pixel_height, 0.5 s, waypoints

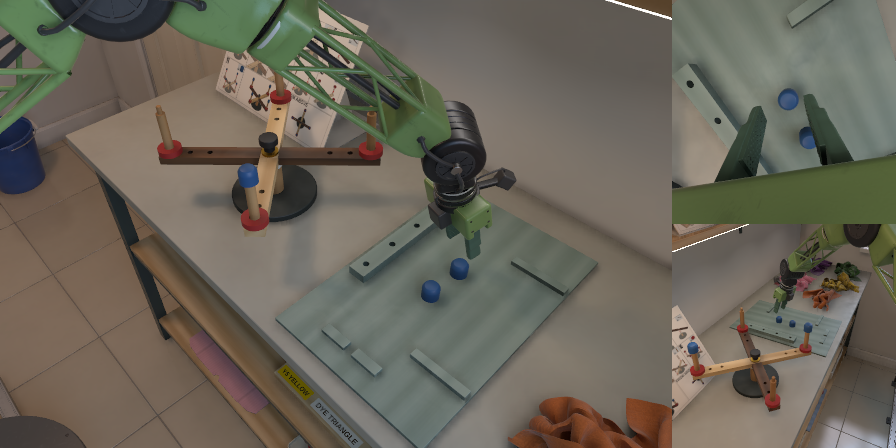R 204 692 672, 23 96 13, 47 0 -88, 46. Base. Camera 773, -1 69 72, 100 2 0

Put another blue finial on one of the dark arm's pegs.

R459270014 B500500500
